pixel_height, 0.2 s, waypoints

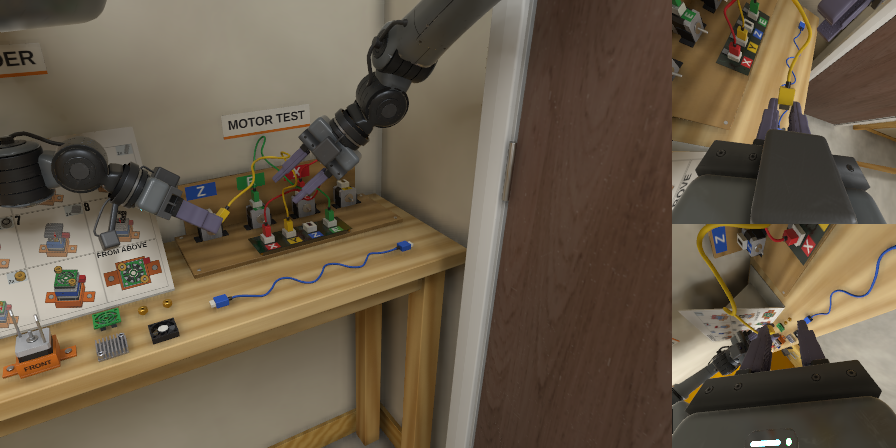R -85 300 769, -73 68 2, 66 72 -21, 38. L -217 344 722, 74 61 29, 54 -27 -80, 19. Base. Camera 479, -1 44 90, 100 2 0

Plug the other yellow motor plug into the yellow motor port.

R277187184512487503500 L209222135500500500481 B500500500
